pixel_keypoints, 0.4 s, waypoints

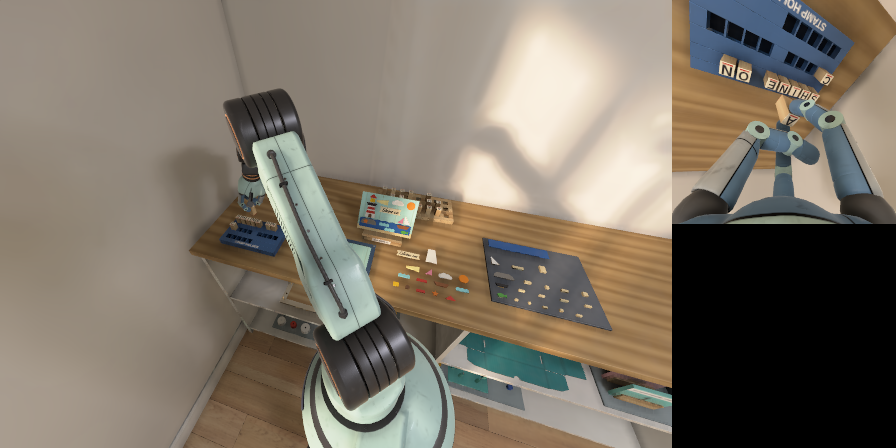R -304 -65 904, -24 59 77, -90 -43 6, 26, tips 0 28 102, 15 8 150, -16 8 150. Base. Head -73 46. Camera 728, 0 -70 -72

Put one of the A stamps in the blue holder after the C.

R397443482403482481394478476t500500499i495500499m505499498 E500500
